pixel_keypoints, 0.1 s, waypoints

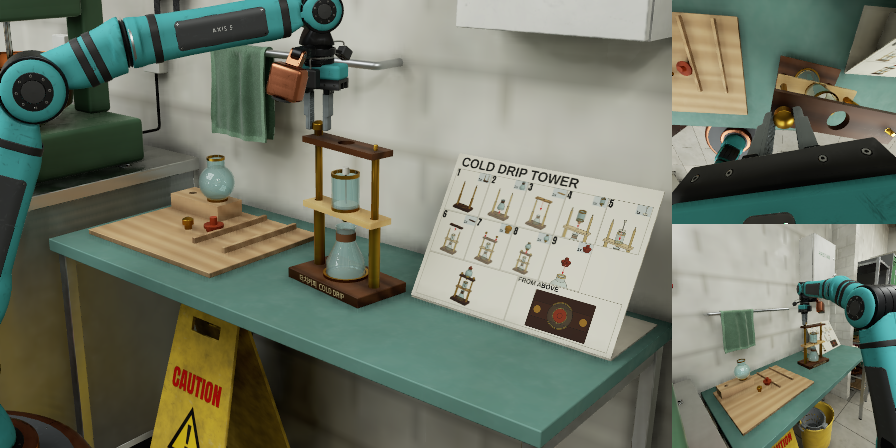R -35 -201 1786, 0 95 31, 91 13 -40, 26. Camera 1466, 0 -95 -31

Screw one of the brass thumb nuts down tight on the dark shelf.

R481260501476348498486350504
